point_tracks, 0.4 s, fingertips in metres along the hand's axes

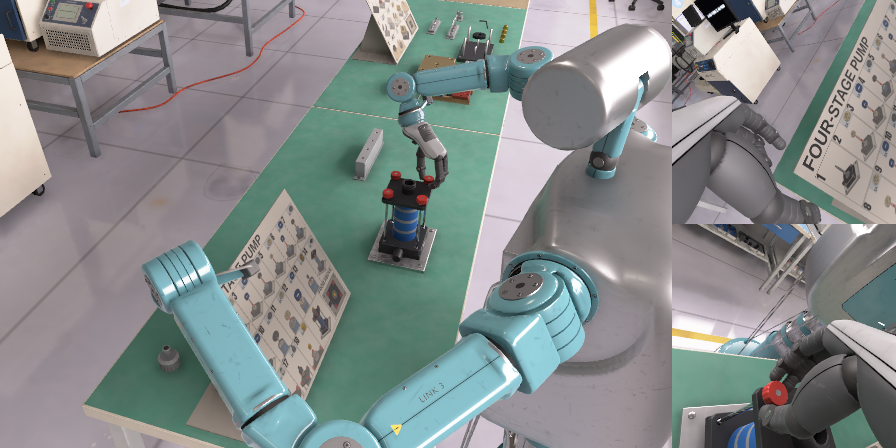R 219 -107 1428, 0 79 61, 55 51 -66, 24, tips 15 27 124, 24 67 125, 6 66 125. L -214 145 909, 11 73 68, 61 49 -62, 44, tips 15 -6 124, 15 -87 125, 6 -44 74. Base. Camera 1783, 0 -79 -62
0: (432.8, 133.0, 1.355)
1: (421.5, 173.4, 1.443)
2: (433.8, 182.1, 1.414)
3 thumb: (0.015, 0.027, 0.124)
4 index: (0.024, 0.067, 0.125)
5 middle: (0.006, 0.066, 0.125)
10: (169.4, 265.0, 0.828)
11: (202.9, 332.1, 0.889)
12: (182.9, 307.1, 0.929)
13 thumb: (0.015, -0.006, 0.124)
14 index: (0.015, -0.087, 0.125)
15 middle: (0.006, -0.044, 0.074)
base: (0.000, 0.000, 0.000)

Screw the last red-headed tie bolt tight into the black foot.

0: (432.7, 133.0, 1.355)
1: (422.4, 174.0, 1.441)
2: (432.8, 181.4, 1.416)
3 thumb: (0.015, 0.033, 0.123)
4 index: (0.023, 0.063, 0.125)
5 middle: (0.006, 0.061, 0.125)
10: (169.5, 265.0, 0.828)
11: (202.9, 332.1, 0.889)
12: (183.1, 307.2, 0.929)
15 middle: (0.006, -0.043, 0.074)
